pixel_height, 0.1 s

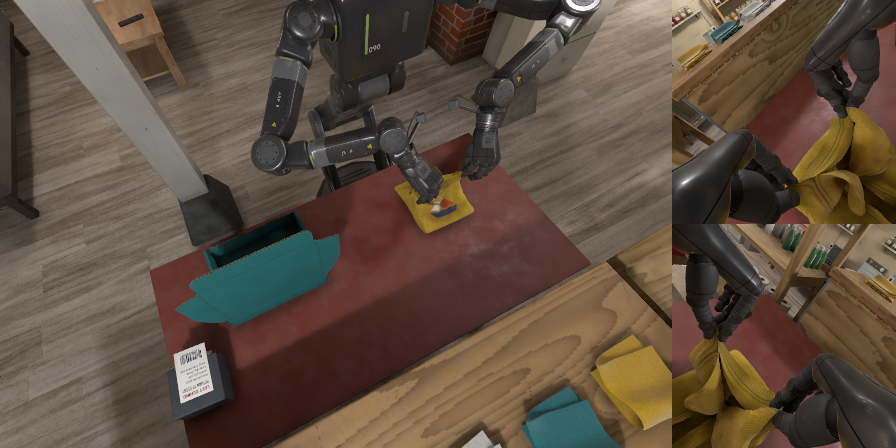R 216 805 537, 11 99 7, 77 -4 -63, 0, tips 14 41 123, 23 52 126, 6 46 124, -12 47 121, -28 49 110. L 339 806 598, -12 99 -4, -2 4 100, 1, tips 16 -36 125, 22 -51 126, 2 -51 125, -12 -47 122, -28 -48 110. Base. Camera 932, -4 88 48, 100 5 0

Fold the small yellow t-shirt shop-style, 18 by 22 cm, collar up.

R419189107501499501500t505531483i495476489m499494497r500500500l500501500 L459171107502500500499t503461480i496521490m502510495r500500500l500499500 B500500500
